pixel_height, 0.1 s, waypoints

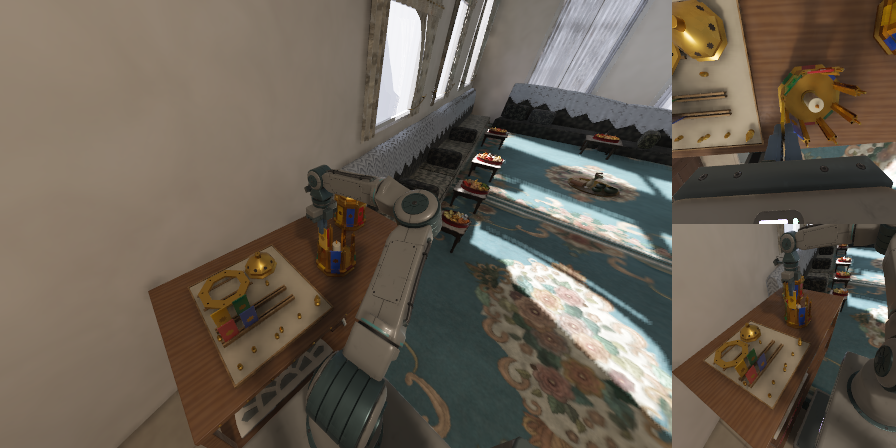R -45 557 675, 1 100 -1, 74 0 68, 3. Base. Camera 796, 1 61 79, 100 -1 0

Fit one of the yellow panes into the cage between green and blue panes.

R322231228500500500497 B500500500
